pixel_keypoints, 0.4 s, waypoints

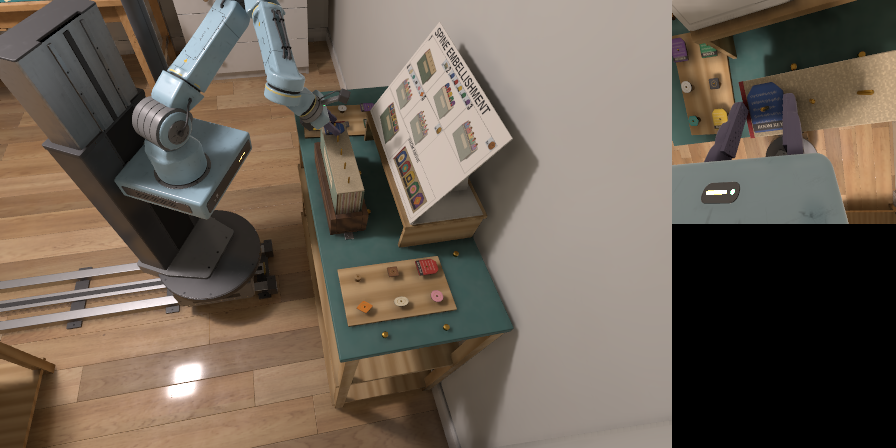R -2 -250 1002, 60 34 72, 18 82 -54, 43. Base. Camera 1670, 4 -55 -83

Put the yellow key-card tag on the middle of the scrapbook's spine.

R469318493496342497501371490 B500500500
